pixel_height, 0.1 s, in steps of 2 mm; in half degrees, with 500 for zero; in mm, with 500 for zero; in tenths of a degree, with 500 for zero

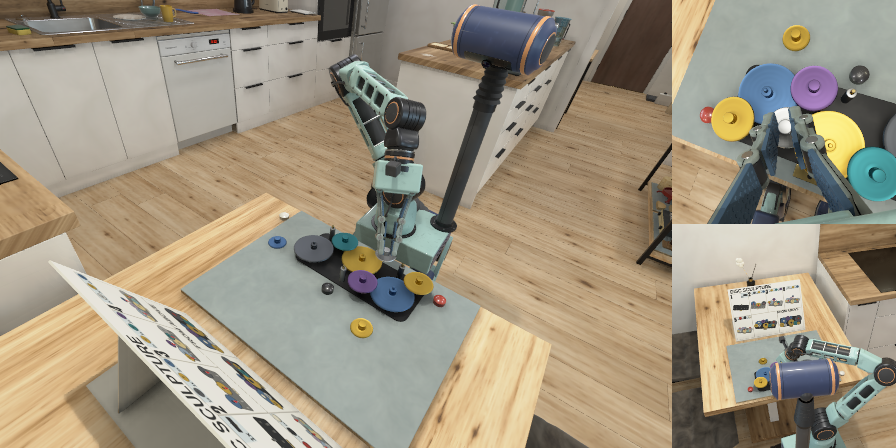R 159 497 579, -3 87 -49, -100 0 7, 15. Base. Camera 1372, 5 61 79, 100 -9 0

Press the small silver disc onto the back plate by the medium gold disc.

R402248435500494499485
